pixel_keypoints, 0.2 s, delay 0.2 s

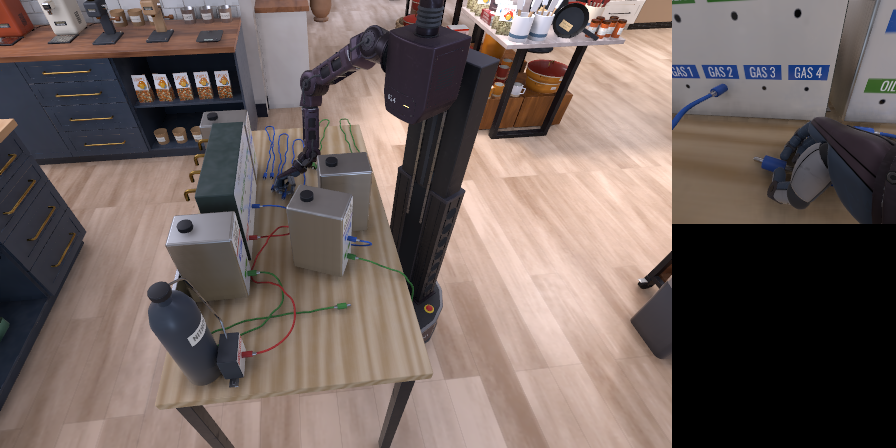R -210 -117 1465, -9 99 8, -99 -10 6, 6, tips 14 24 91, 16 48 92, 6 37 62, -8 34 55, -18 33 50. Base. Camera 1830, 0 -70 -71

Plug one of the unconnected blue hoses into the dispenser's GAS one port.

R449410500449455500446455499t502518491i503484489m500500497r500500498l501500498 B500500500
